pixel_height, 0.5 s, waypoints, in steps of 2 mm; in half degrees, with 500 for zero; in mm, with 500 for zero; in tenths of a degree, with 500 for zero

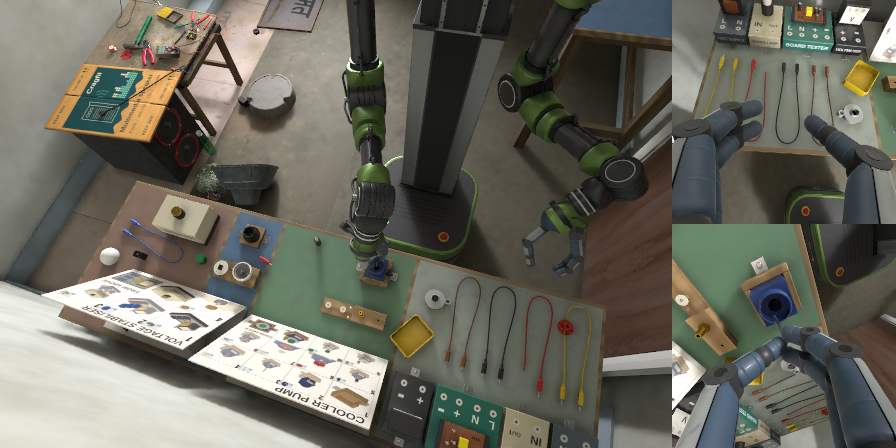R -5 949 313, 17 98 3, 58 -13 81, 0, tips 0 -6 145, 12 6 147, -12 4 146. L 378 883 255, -23 70 -67, -95 0 33, 40, tips 0 29 145, 12 -28 146, -12 -28 146. Base. Camera 1912, -11 91 40, 99 12 0

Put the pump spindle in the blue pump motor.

R375260465514500500500t500504498i500496498m500498499 L544264514500500500501t500500500i500500500m500500500 B500500500
